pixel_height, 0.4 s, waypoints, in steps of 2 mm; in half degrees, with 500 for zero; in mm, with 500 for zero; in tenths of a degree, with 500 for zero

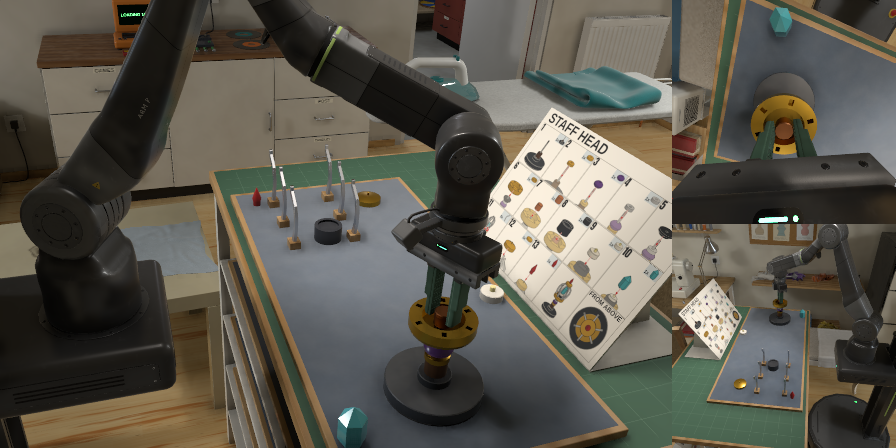R 164 521 690, -1 100 -1, -68 0 74, 25. Base. Camera 1539, 2 50 87, 100 -4 0

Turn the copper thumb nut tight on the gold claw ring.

R442307509500575500515 B500500501
